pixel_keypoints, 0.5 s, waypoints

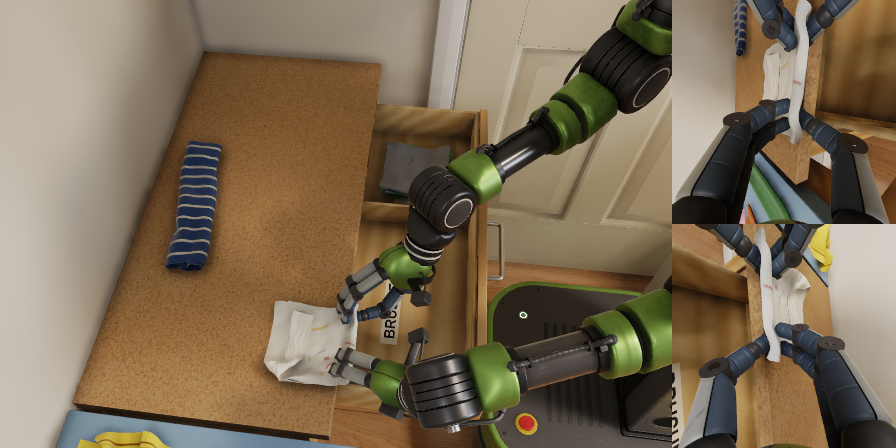R 17 136 1007, -78 60 18, -56 -53 -64, 0, tips 0 -19 144, 12 -1 145, -12 -2 146. L 7 209 956, -70 -10 71, 56 54 63, 0, tips 0 18 145, 12 1 145, -12 2 146. Base. Camera 1697, -3 -57 -82

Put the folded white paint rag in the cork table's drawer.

R568524448510603453504596457t500507498i500496498m500494497 L561712439505687451495679452t500492497i500506497m500506497 B500500500
